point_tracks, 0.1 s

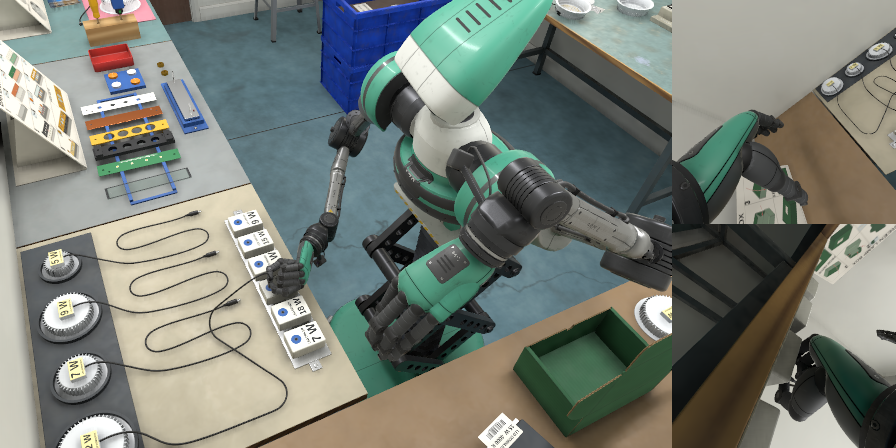R -164 137 1285, -93 24 -28, 37 67 -64, 0, tips 17 37 105, 19 56 108, 6 44 63, -10 43 56, -22 42 51. L 100 121 698, -5 69 72, 90 -28 33, 96, tips 15 12 123, 21 -106 124, 4 -106 125, -13 -107 122, -28 -104 102. Base. Camera 1089, 5 -69 -72
0: (313.1, 267.9, 1.319)
1: (263.7, 278.5, 1.291)
2: (266.2, 284.8, 1.278)
3: (0.017, 0.037, 0.105)
4: (0.019, 0.056, 0.108)
5: (0.006, 0.044, 0.063)
6: (-0.010, 0.043, 0.056)
7: (-0.022, 0.042, 0.051)
10: (429.9, 257.0, 0.612)
11: (451.5, 302.8, 0.717)
12: (373.5, 333.8, 0.679)
13: (0.015, 0.012, 0.123)
14: (0.021, -0.106, 0.124)
15: (0.004, -0.106, 0.125)
16: (-0.013, -0.107, 0.122)
17: (-0.028, -0.104, 0.102)
base: (0.000, 0.000, 0.000)

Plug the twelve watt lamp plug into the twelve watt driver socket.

0: (311.9, 269.5, 1.326)
1: (262.7, 280.2, 1.299)
2: (265.2, 286.5, 1.286)
3: (0.021, 0.055, 0.095)
4: (0.024, 0.036, 0.091)
5: (0.006, 0.045, 0.063)
6: (-0.011, 0.043, 0.055)
7: (-0.021, 0.042, 0.051)
10: (428.5, 257.5, 0.612)
11: (450.5, 303.1, 0.717)
12: (372.4, 334.2, 0.679)
